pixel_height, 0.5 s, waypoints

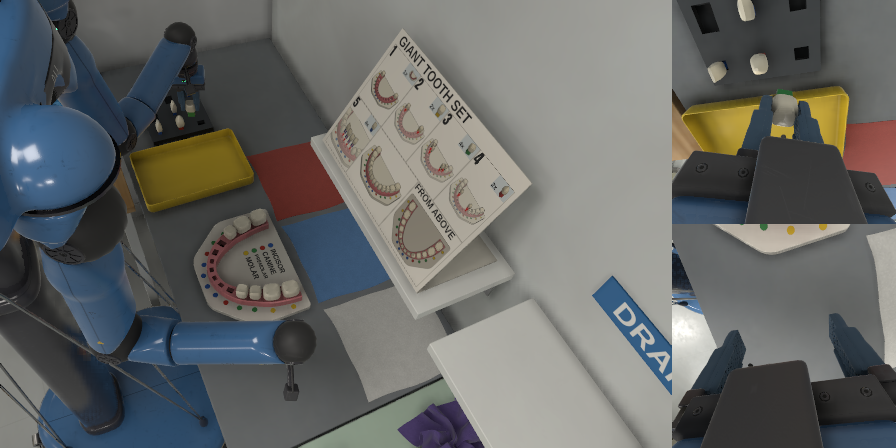R -2 1114 466, -12 93 34, 94 0 33, 94. L -293 1126 1181, 0 100 1, 99 0 11, 26. Base. Camera 1252, 9 81 58, 99 -10 0

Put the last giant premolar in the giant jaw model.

R278347139500500500500 L206154125499535500474 B500500500
